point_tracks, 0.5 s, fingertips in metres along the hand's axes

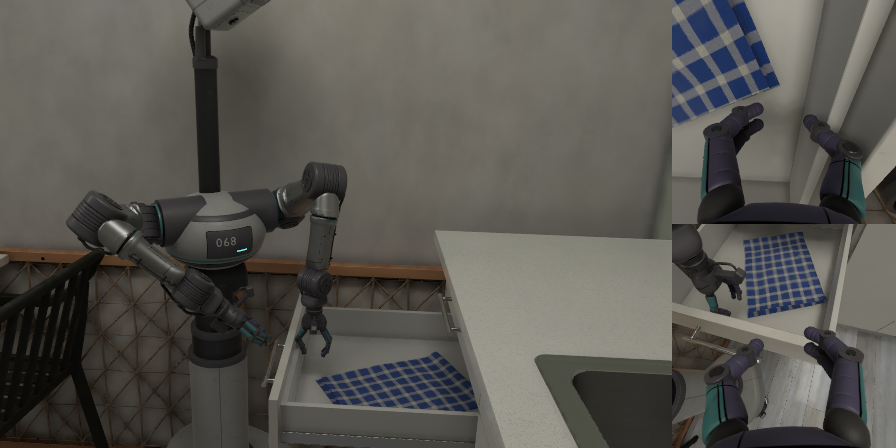R -147 221 1214, 72 57 40, 29 29 -91, 33, tips 0 -23 96, 8 22 97, -8 22 97. L -51 293 1397, -2 96 29, -100 -4 5, 33, tips 0 22 96, 8 -22 97, -8 -22 96. Camera 1382, 2 -96 -29
0: (214.1, 302.7, 1.166)
1: (259.6, 327.5, 1.239)
2: (264.3, 339.6, 1.190)
3 thumb: (0.000, -0.023, 0.096)
4 index: (0.008, 0.022, 0.097)
5 middle: (-0.008, 0.022, 0.097)
10: (313.4, 301.9, 1.363)
11: (301.4, 349.2, 1.399)
12: (324.1, 350.3, 1.396)
13 thumb: (0.000, 0.022, 0.096)
14 index: (0.008, -0.022, 0.097)
15 middle: (-0.008, -0.022, 0.096)

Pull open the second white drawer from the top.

0: (213.9, 302.7, 1.166)
1: (259.4, 327.4, 1.239)
2: (264.1, 339.6, 1.189)
3 thumb: (0.000, -0.024, 0.096)
10: (279.0, 300.3, 1.367)
11: (267.1, 347.5, 1.403)
12: (291.2, 348.7, 1.400)
13 thumb: (0.000, 0.025, 0.096)
15 middle: (-0.008, -0.022, 0.097)
